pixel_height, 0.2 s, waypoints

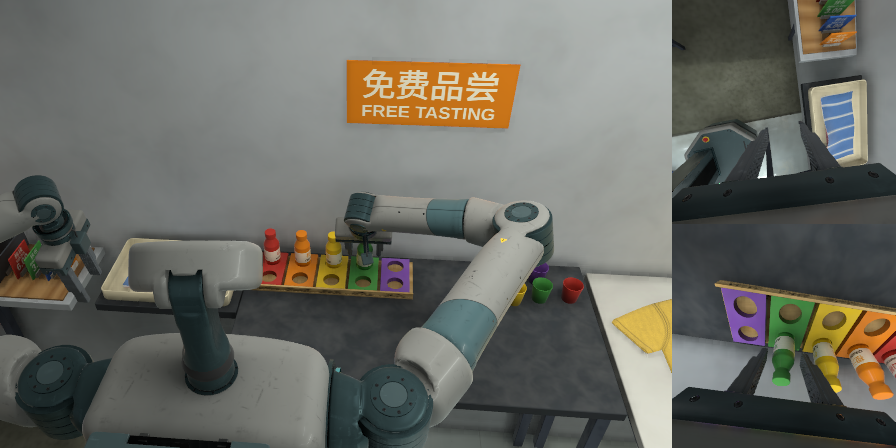R 59 999 1119, 4 86 50, -100 0 9, 60. L -537 887 896, 2 98 17, 10 -18 98, 59. Base. Camera 1076, -1 63 77, 100 1 0

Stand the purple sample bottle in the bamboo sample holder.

R364244109500500500500 L087282189500500500500 B500500500
